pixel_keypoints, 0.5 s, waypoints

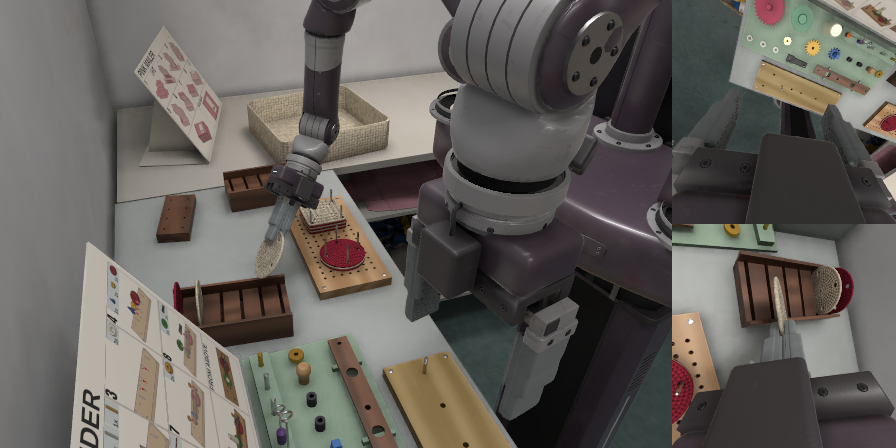R -113 22 985, -36 92 -12, -78 -37 -51, 4. L 97 89 392, -1 82 58, -51 -50 70, 94. Base. Camera 718, 1 -82 -58

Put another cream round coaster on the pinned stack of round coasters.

R523438596490500563486490564 L659476500582610500688762500
